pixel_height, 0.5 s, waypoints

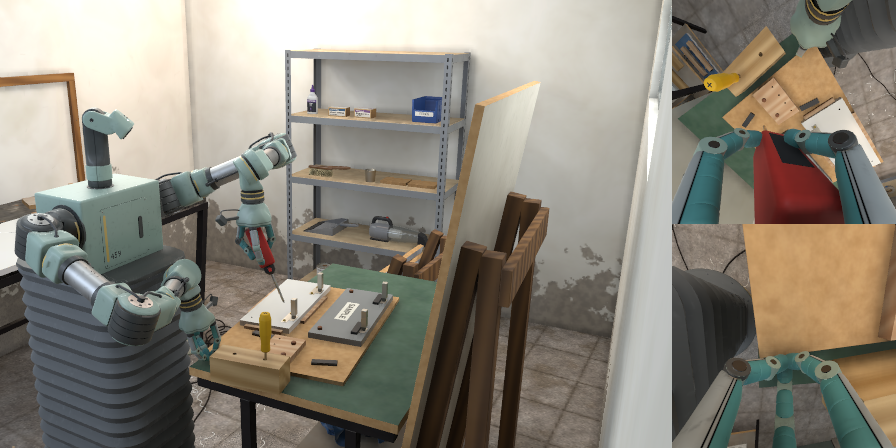R -336 838 1528, 22 97 7, 60 -7 -80, 0, tips 0 -2 142, 3 6 146, -6 4 146. L -203 569 1558, 3 100 -3, -89 4 46, 30, tips 0 9 139, 15 -28 144, -28 2 144. Base. Camera 859, 0 29 96, 100 -1 0

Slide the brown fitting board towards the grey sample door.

R209352021501499498500t500500501i493492496m509493495 L255256292500500500484t503494497i467522475m533495490 B500500500
